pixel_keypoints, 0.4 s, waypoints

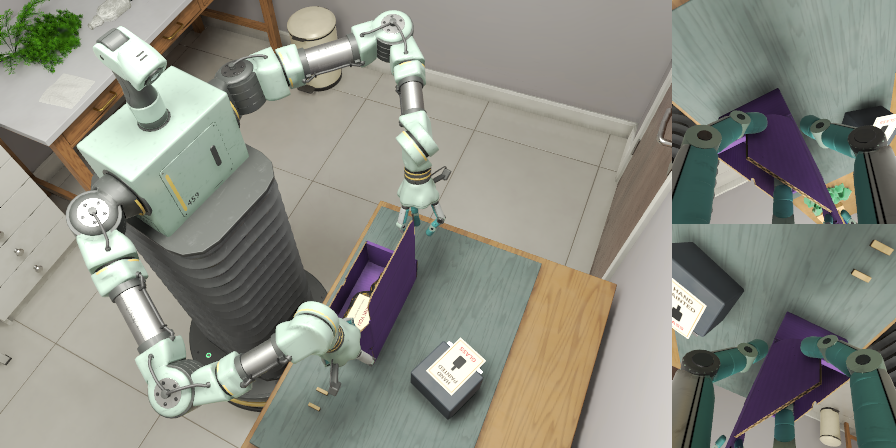R 39 271 1174, 34 37 87, -79 -38 47, 37, tips 0 -26 147, 25 12 147, -22 14 147. L 199 11 1324, 11 77 63, 91 18 -37, 37, tips 0 26 147, 25 -12 147, -22 -14 147. Base. Camera 1314, -10 -54 -83

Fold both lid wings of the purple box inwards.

R499660505520690510506664506t500500500i497502499m500500500 L575451493583507506563507493i495498500m499502500 B500500500
